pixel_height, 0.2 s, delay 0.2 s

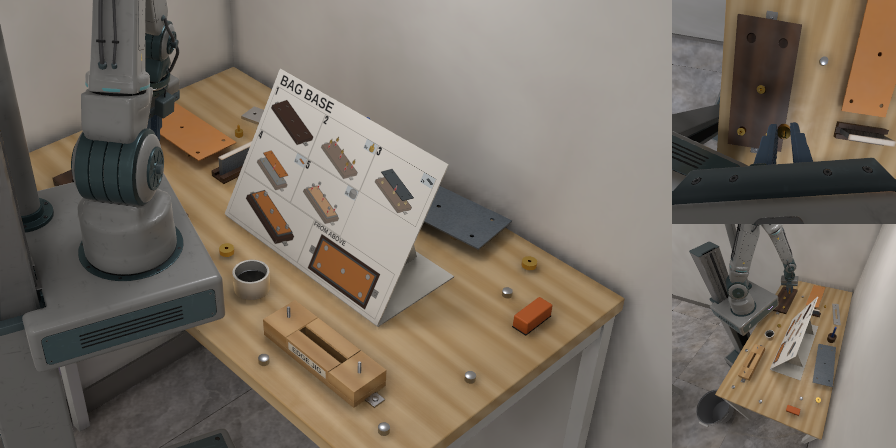R -348 1053 1610, -13 99 9, 55 0 83, 16. Base. Camera 1202, 0 62 79, 100 0 0

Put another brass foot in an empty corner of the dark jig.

R139140138500495500484 B500500500
